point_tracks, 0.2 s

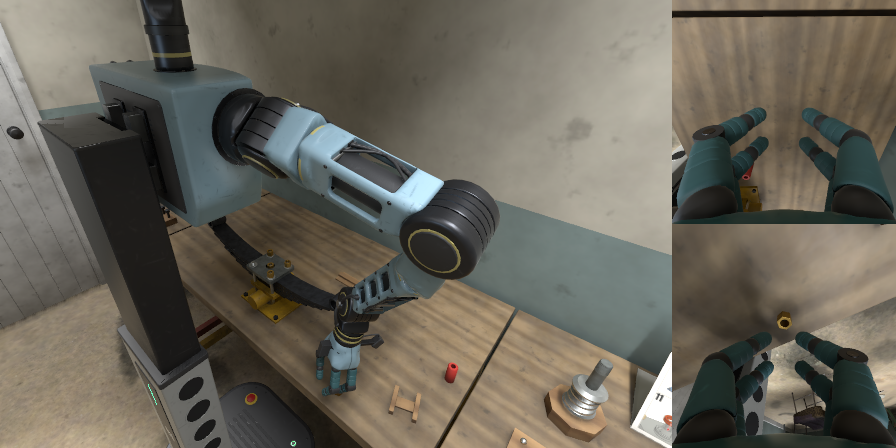R -12 345 752, -25 87 43, 34 50 -80, 24, tips 19 -20 131, 19 20 131, -19 20 131, -19 -20 131. L -394 -118 1284, -1 85 52, 67 -38 64, 36, tips 19 26 131, 19 -26 131, -19 -26 131, -19 25 131. Base. Camera 740, 2 -85 -52
0: (344.1, 340.8, 0.700)
1: (326.5, 371.5, 0.770)
2: (333.0, 388.8, 0.735)
3: (0.019, -0.020, 0.131)
4: (0.019, 0.020, 0.131)
5: (-0.019, 0.020, 0.131)
6: (-0.019, -0.020, 0.131)
10: (224.8, 161.3, 1.221)
11: (236.2, 189.2, 1.302)
12: (223.3, 194.0, 1.266)
13: (0.019, 0.026, 0.131)
14: (0.019, -0.026, 0.131)
15: (-0.019, -0.026, 0.131)
16: (-0.019, 0.025, 0.131)
base: (0.000, 0.000, 0.000)

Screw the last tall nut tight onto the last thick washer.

0: (343.8, 340.0, 0.704)
1: (325.8, 373.6, 0.767)
2: (336.2, 389.4, 0.735)
16: (-0.019, 0.025, 0.130)
